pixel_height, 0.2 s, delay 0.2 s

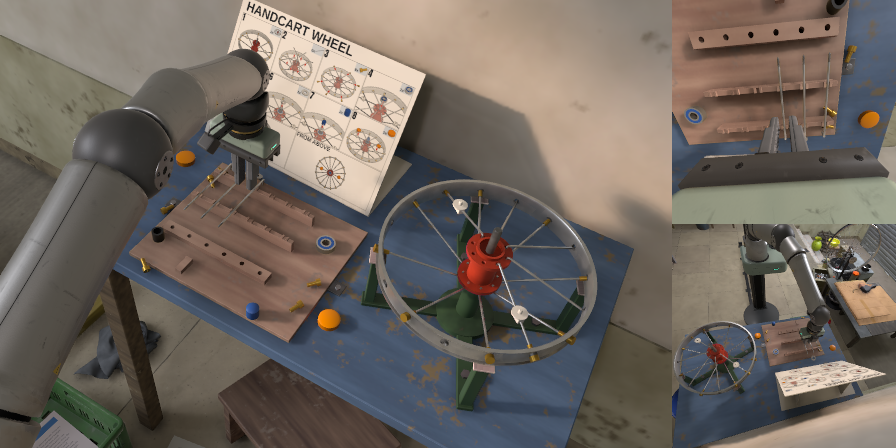R -88 846 838, 0 100 0, -87 0 49, 14. Camera 916, 6 75 66, 100 -9 0

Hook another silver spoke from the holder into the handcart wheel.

R246188046500500500499
